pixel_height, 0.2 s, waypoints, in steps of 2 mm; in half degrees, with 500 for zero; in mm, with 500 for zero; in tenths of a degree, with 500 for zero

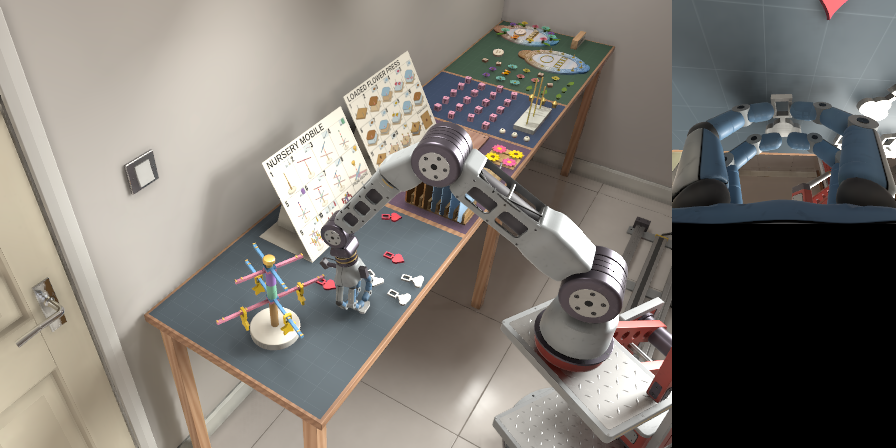R 65 1244 1136, 21 97 -12, 48 0 88, 15, tips 18 -17 130, 18 14 130, -18 11 128, -18 -10 129. Base. Camera 2047, 0 64 76, 100 0 0

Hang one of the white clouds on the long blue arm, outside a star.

R361290429495518510485t500505498i500495498m500498499r500501499 B500500500
